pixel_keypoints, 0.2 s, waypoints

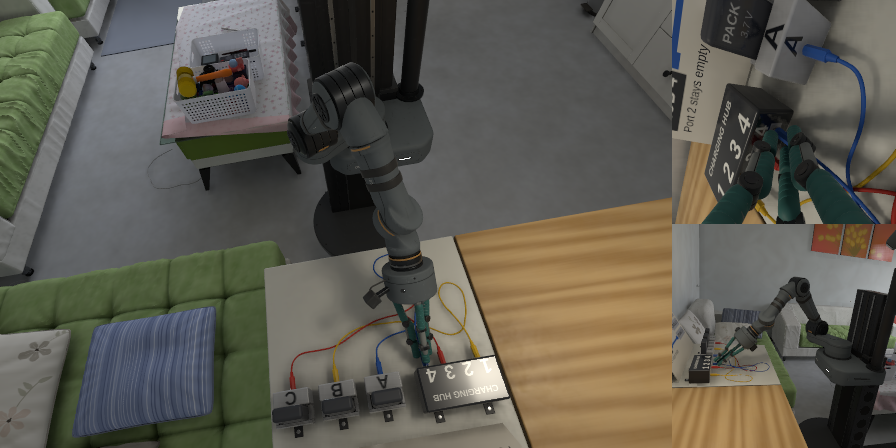R 181 267 736, 22 95 24, -89 9 45, 14. Base. Camera 1582, -9 -50 -86

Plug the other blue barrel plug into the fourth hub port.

R578621492592698494582697486 B500500500
